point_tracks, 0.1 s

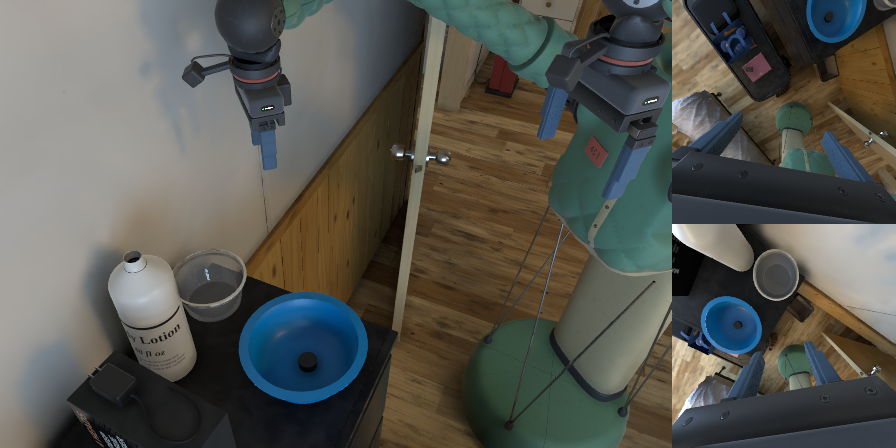R -111 -115 859, 0 72 70, -34 -65 67, 56. L 282 -78 646, 0 72 69, -35 -65 67, 110. Camera 1855, 1 -72 -69
0: (255.4, 78.0, 0.775)
1: (269.3, 162.4, 0.833)
2: (256.6, 134.5, 0.884)
10: (614.7, 60.3, 0.563)
11: (544.6, 125.8, 0.690)
12: (616.6, 190.1, 0.603)

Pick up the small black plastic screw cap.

0: (263.5, 110.0, 0.771)
1: (276.8, 192.8, 0.828)
2: (263.6, 163.0, 0.880)
10: (614.5, 60.7, 0.563)
11: (544.4, 126.1, 0.690)
12: (616.4, 190.5, 0.602)
